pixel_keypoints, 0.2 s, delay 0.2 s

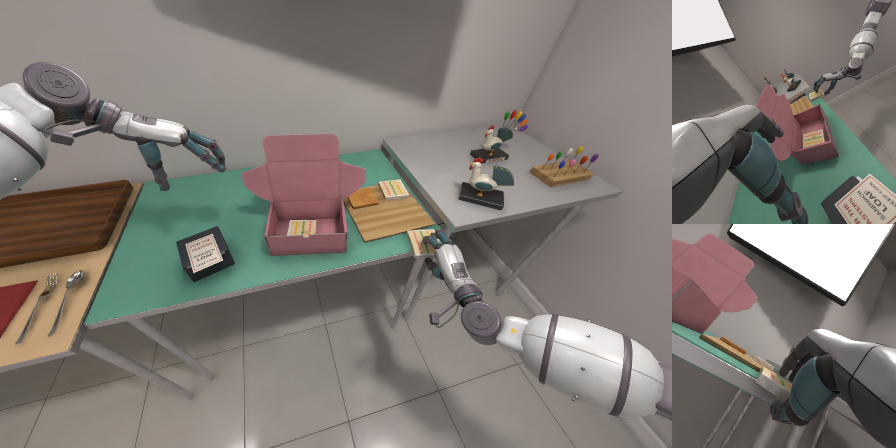R 290 84 785, -9 -16 98, -7 -98 -16, 45, tips 22 25 154, 30 90 155, 6 90 154. L -360 -124 632, 16 64 75, -91 38 -13, 119, tips 21 14 152, 30 -130 154, 6 -130 154. Base. Head -8 46. Camera 634, 0 -70 -72

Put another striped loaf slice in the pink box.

R610551517590542511590526518t500516500i500485500m500485500 L323359500 B500500500 E500500
